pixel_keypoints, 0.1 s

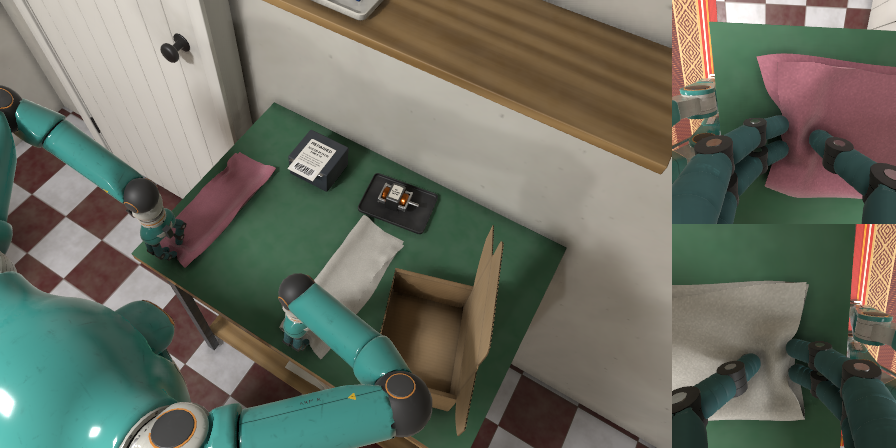R -71 248 1214, 0 51 86, -56 71 -42, 21, tips 0 -28 146, 12 10 148, -12 11 147. L -405 62 1324, 0 52 86, 55 -72 43, 16, tips 0 30 145, 12 -4 147, -12 -3 147. Base. Camera 2007, 0 -51 -86

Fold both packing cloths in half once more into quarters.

R466634503472656500465669506t500501500i500493499m500495500 L322498503338532500332541505t500490498i500507497m500508496 B500500500
